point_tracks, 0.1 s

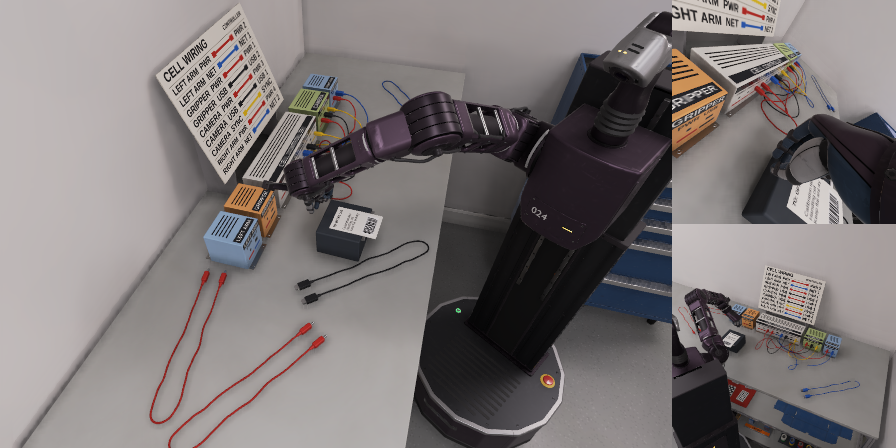R -56 -41 1020, -3 67 74, 27 -71 65, 4, tips 13 31 105, 20 48 106, 5 47 105, -8 34 55, -18 33 50. Base. Camera 831, 0 -68 -73
0: (310.9, 167.3, 0.931)
1: (309.9, 209.3, 1.012)
2: (313.0, 202.5, 1.027)
3: (0.013, 0.031, 0.105)
4: (0.020, 0.048, 0.106)
5: (0.005, 0.047, 0.105)
6: (-0.008, 0.034, 0.055)
7: (-0.018, 0.033, 0.050)
base: (0.000, 0.000, 0.000)

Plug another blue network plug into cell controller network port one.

0: (312.8, 165.3, 0.932)
1: (310.6, 208.8, 1.010)
2: (314.1, 199.3, 1.032)
3: (0.013, 0.023, 0.105)
4: (0.020, 0.056, 0.106)
5: (0.005, 0.056, 0.105)
6: (-0.008, 0.034, 0.056)
